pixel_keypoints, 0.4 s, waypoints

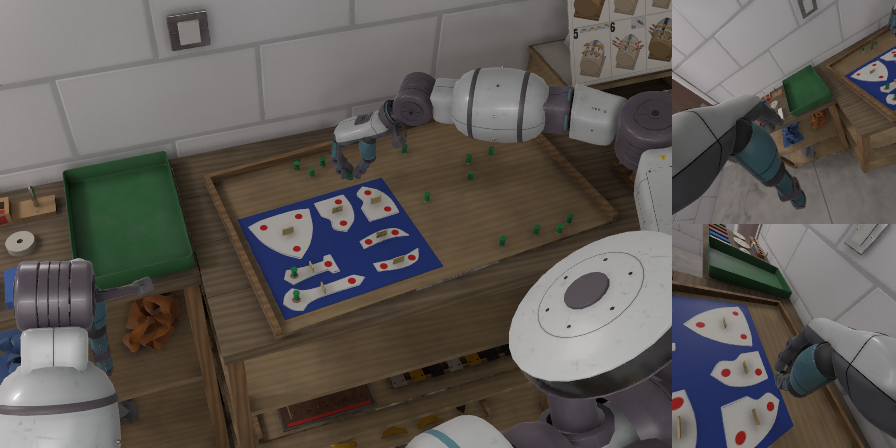R 37 -121 1679, -4 68 74, -93 -29 22, 3, tips 22 47 153, 34 72 154, 9 70 155. L -361 154 1107, -1 69 72, 45 65 -61, 119, tips 21 14 152, 30 -130 154, 6 -130 154. Base. Camera 1221, 1 -69 -72

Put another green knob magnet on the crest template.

R520436425521499430513496429t500503499i500499500m500499499 L237576500 B500500500
